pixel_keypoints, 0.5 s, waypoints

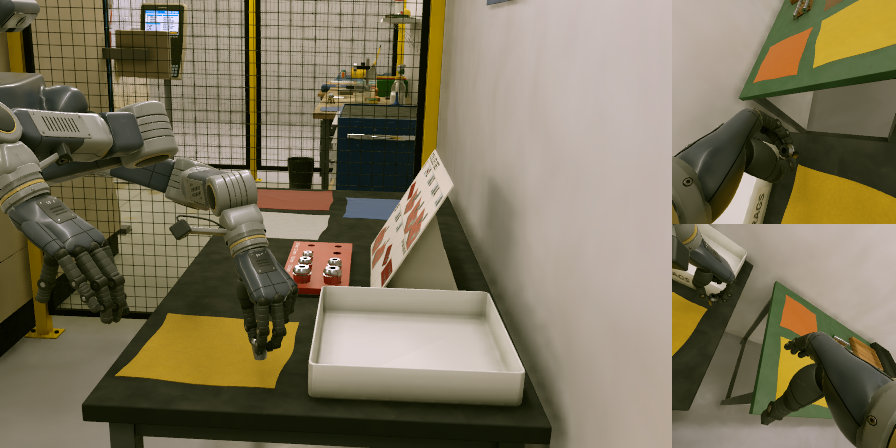R -323 97 885, -2 96 27, 94 11 -32, 96, tips 15 -12 123, 21 106 124, 4 106 125, -13 107 122, -28 104 102. L -116 179 1068, -2 96 27, -58 -23 78, 17, tips 15 -29 124, 25 -61 125, 6 -60 125, -10 -41 56, -22 -41 51. Base. Camera 554, 2 -96 -27

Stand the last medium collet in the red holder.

R239475501209603500285622502 L439529567435630560442637571t501484495i498509497m500508496r499499499l500500500 B500500500
